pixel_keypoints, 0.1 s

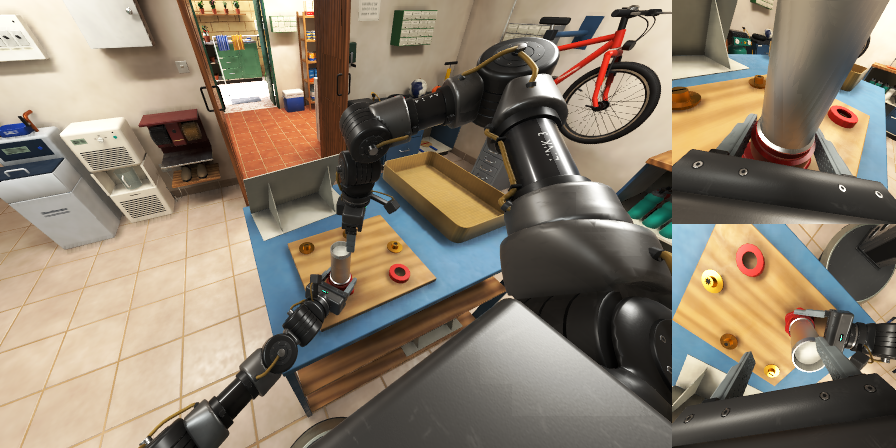R 48 28 624, 0 70 71, -22 69 -69, 85. L 18 165 726, 48 -39 79, 87 34 -36, 73. Base. Camera 1506, 0 -73 -69

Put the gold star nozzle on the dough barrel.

R536458551528485546535526556 L485614500517585503493568498 B500500500
